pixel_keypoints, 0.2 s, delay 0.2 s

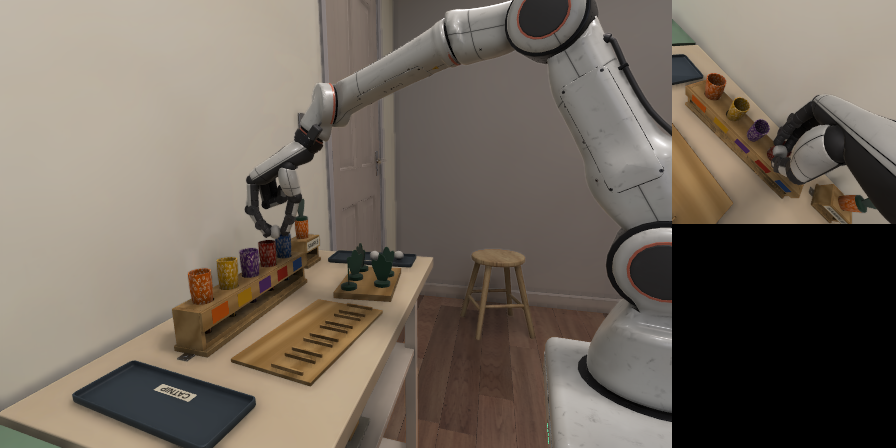R -134 8 863, 4 97 22, -99 1 15, 17, tips 21 47 176, 34 84 177, 9 86 177, -14 58 86, -31 57 78. Base. Camera 1103, -4 -98 -19

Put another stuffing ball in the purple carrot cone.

R407427452419511450406512448t500501500i500499500m500500500r500500500l501500501 B500500500
